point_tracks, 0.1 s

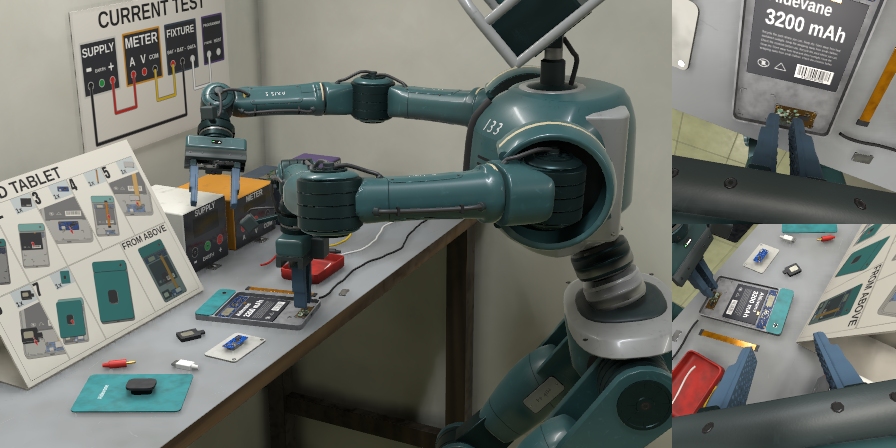R -220 -44 1857, 3 89 -46, -98 -6 -17, 60. L -56 124 1723, 3 95 32, 30 -31 90, 12. Base. Camera 704, -3 -95 -32
0: (214.8, 141.8, 1.913)
1: (235.3, 199.9, 1.864)
2: (190.6, 197.2, 1.851)
10: (298.9, 229.1, 1.685)
11: (304.9, 293.5, 1.737)
12: (298.5, 300.7, 1.708)
base: (0.000, 0.000, 0.000)

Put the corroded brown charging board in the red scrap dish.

0: (214.8, 141.9, 1.913)
1: (235.2, 200.1, 1.864)
2: (190.5, 197.3, 1.851)
10: (299.2, 237.2, 1.690)
11: (305.1, 301.2, 1.742)
12: (298.8, 308.5, 1.713)
